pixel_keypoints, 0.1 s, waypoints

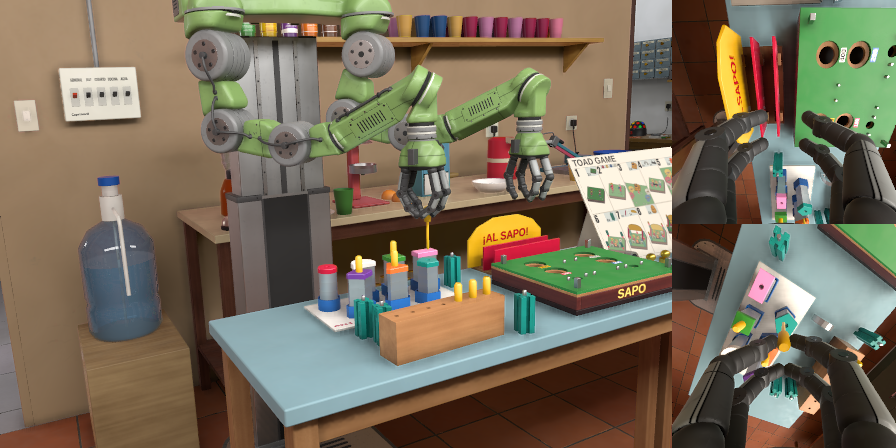R 183 -26 1243, 5 98 19, 83 6 -55, 10, tips 18 -13 146, 18 13 147, -18 6 144, -18 -7 144. L 467 -73 1443, 5 98 19, 40 16 -90, 37, tips 18 27 147, 18 -26 147, -18 -26 146, -18 27 147. Base. Camera 1236, -5 -98 -20

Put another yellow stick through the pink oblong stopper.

R582395554578476552586476557t500507497i500490496m500497499r500503499 L690380500697456502683452498t500500500i500500500m500500500r500500500 B499500500
